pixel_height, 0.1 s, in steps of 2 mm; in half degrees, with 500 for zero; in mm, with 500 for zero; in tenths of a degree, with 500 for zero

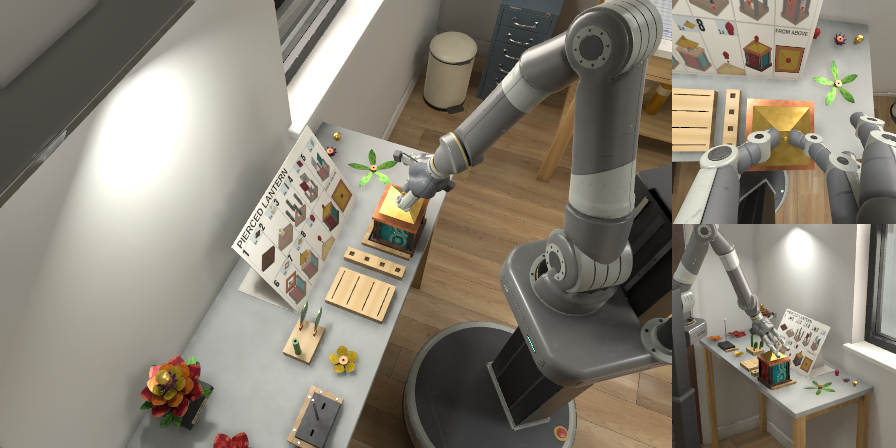R 147 1094 805, -35 90 25, 42 -9 90, 8, tips 0 -17 175, 30 95 176, 0 15 178, -30 94 176. Base. Camera 2154, -3 84 55, 100 3 0

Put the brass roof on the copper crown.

R404194527500500500492t500529485m500455471r500500500 B500500500
